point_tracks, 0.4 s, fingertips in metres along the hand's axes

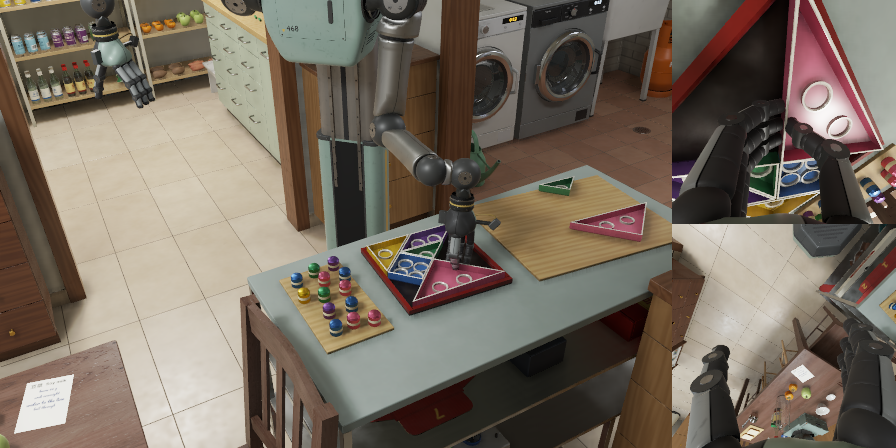R -547 -326 1613, 6 84 54, 92 17 -36, 126, tips 0 -75 145, 23 74 147, 0 74 147, -23 74 147. L 305 97 1605, -1 93 37, -40 33 -86, 0, tips 0 8 145, 23 -7 146, 0 -7 146, -23 -7 146. Base. Camera 1817, -6 -84 -54
0: (108.6, 48.4, 1.548)
1: (97.9, 92.3, 1.639)
2: (143.6, 97.8, 1.586)
3 thumb: (0.000, -0.075, 0.145)
4 index: (0.023, 0.074, 0.147)
5 middle: (0.000, 0.074, 0.147)
6 ring: (-0.023, 0.074, 0.147)
10: (459.5, 217.1, 1.561)
11: (454.6, 262.8, 1.596)
12: (456.4, 259.8, 1.613)
13 thumb: (0.000, 0.008, 0.145)
14 index: (0.023, -0.007, 0.146)
15 middle: (0.000, -0.007, 0.146)
16 ring: (-0.023, -0.007, 0.146)
base: (0.000, 0.000, 0.000)

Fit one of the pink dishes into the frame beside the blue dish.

0: (108.7, 48.3, 1.548)
1: (98.0, 92.2, 1.639)
2: (143.6, 97.7, 1.587)
10: (459.5, 217.3, 1.562)
11: (454.5, 263.0, 1.597)
12: (456.3, 260.0, 1.614)
13 thumb: (0.000, -0.021, 0.126)
14 index: (0.023, 0.008, 0.139)
15 middle: (0.000, 0.008, 0.139)
16 ring: (-0.023, 0.009, 0.139)
